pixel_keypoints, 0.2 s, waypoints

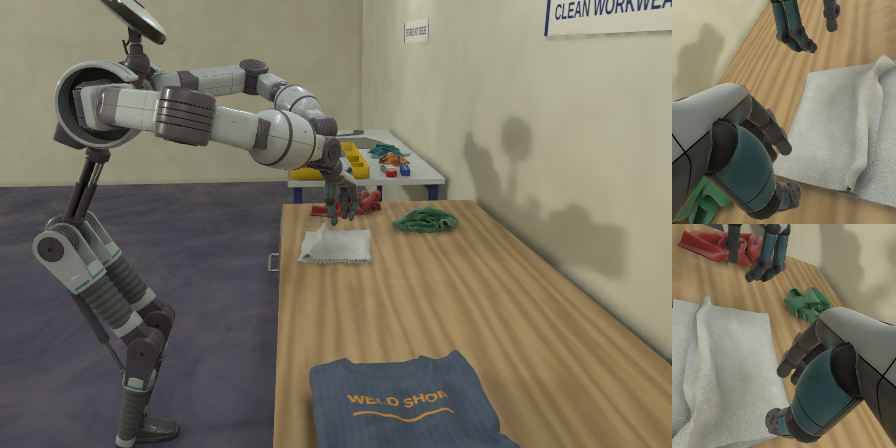R 14 -24 1740, 1 95 32, 58 -27 77, 42, tips 22 27 153, 30 89 155, 6 89 155. L 10 -94 1997, 2 96 27, -60 -20 78, 36, tips 22 -30 152, 30 -85 154, 6 -88 154. Base. Camera 1417, 0 -96 -29

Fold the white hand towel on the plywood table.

R507435501502498498513488505t500499500i500500500m500500500 L505411496501460499511466492t500504501i500496501m500499501 B500500500
